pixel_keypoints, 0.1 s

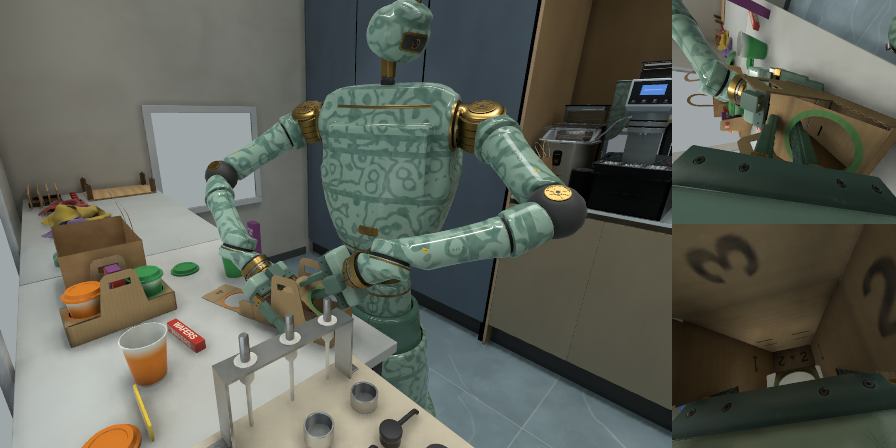R -89 201 764, 68 70 -19, 51 -27 82, 96. L -57 138 726, -74 36 57, 45 89 2, 21. Base. Camera 456, 1 -95 -32

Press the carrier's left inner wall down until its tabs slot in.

R427577504446654507474618499 L514574501476609501468588501 B500500500
